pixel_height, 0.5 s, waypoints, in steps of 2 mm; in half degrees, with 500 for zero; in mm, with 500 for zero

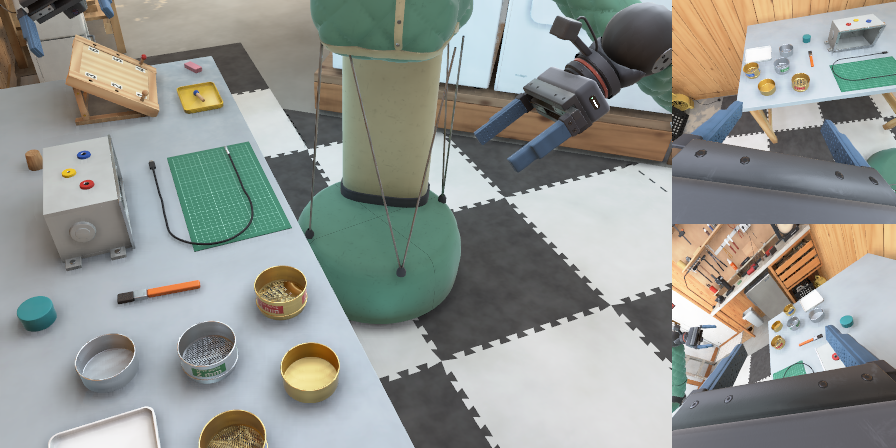R -396 347 873, 40 32 -86, -88 38 -27, 110. L 209 419 656, -79 55 -27, -13 28 95, 110. Camera 1426, 0 64 77, 100 1 0

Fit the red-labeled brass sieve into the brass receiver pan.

R070027539500500500500 L357187469527463483500
